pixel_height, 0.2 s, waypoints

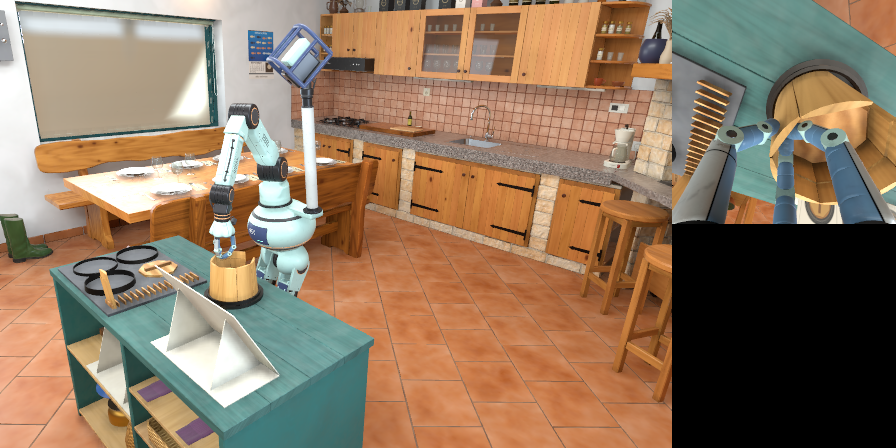R -422 752 1695, -4 100 1, 68 4 -73, 5, tips 0 -14 147, 6 6 144, -6 6 144. Base. Camera 897, 1 34 94, 100 -3 0

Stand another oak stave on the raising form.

R222255144500500500501t500498500i502500500m498501500 B500500500
